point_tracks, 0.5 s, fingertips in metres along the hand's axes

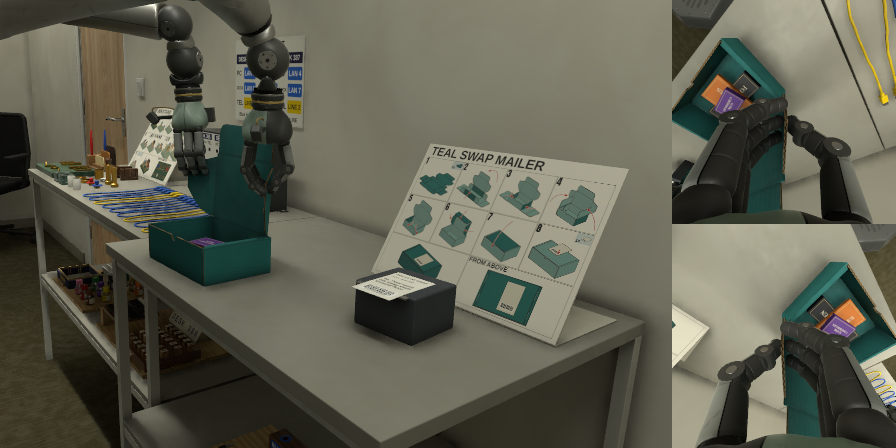R -131 -72 1107, -4 94 33, -100 -6 2, 0, tips 0 -8 144, 23 5 145, 0 7 146, -23 6 147. L -313 -126 1304, 5 97 22, 7 -22 97, 0, tips 0 9 144, 23 -5 146, 0 -7 146, -23 -6 146. Base. Camera 367, 4 -97 -22
0: (266.6, 122.0, 1.068)
1: (271.5, 185.3, 1.106)
2: (261.0, 184.8, 1.107)
3 thumb: (0.000, -0.008, 0.144)
4 index: (0.023, 0.005, 0.145)
5 middle: (0.000, 0.007, 0.146)
6 ring: (-0.023, 0.006, 0.147)
10: (189.5, 112.8, 1.278)
11: (196.7, 166.5, 1.314)
12: (194.0, 167.6, 1.294)
13 thumb: (0.000, 0.009, 0.144)
14 index: (0.023, -0.005, 0.146)
15 middle: (0.000, -0.007, 0.146)
16 ring: (-0.023, -0.006, 0.146)
base: (0.000, 0.000, 0.000)

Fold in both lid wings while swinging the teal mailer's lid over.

0: (223.9, 132.5, 1.041)
1: (240.0, 192.0, 1.099)
2: (234.5, 188.6, 1.113)
3 thumb: (0.000, 0.007, 0.137)
4 index: (0.023, 0.001, 0.144)
5 middle: (0.000, -0.004, 0.142)
6 ring: (-0.023, -0.004, 0.142)
10: (162.5, 123.5, 1.215)
11: (182.9, 176.6, 1.259)
12: (187.3, 176.2, 1.244)
13 thumb: (0.000, -0.010, 0.134)
14 index: (0.023, 0.003, 0.142)
15 middle: (0.000, 0.005, 0.141)
16 ring: (-0.023, 0.004, 0.142)
